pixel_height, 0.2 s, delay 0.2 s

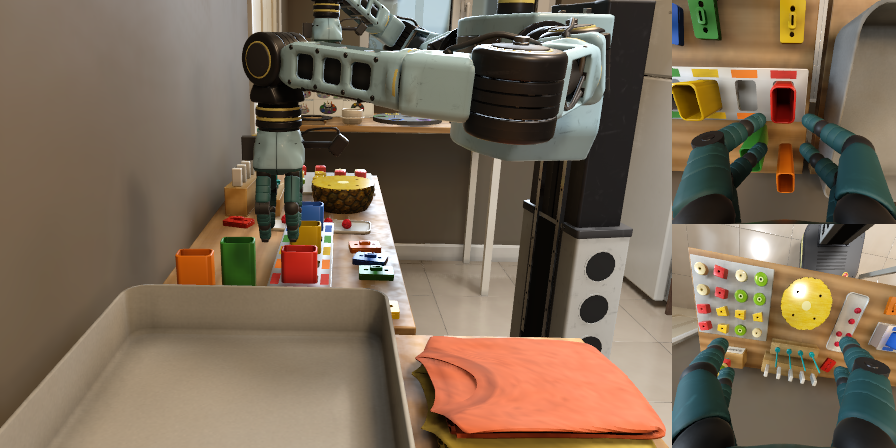R -22 81 1388, 0 100 0, 16 0 -99, 112, tips 19 -66 131, 19 66 131, -19 66 131, -19 -66 131. L -72 241 778, 1 100 1, 0 1 -100, 36, tips 19 26 131, 19 -27 131, -19 -27 131, -19 26 131. Base. Camera 367, 0 29 96, 100 -1 0

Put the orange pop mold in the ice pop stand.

R324079285t500500500i500500500m500500500r500500500 L202228119499497501503t500501500i500499500m500499500r500501500
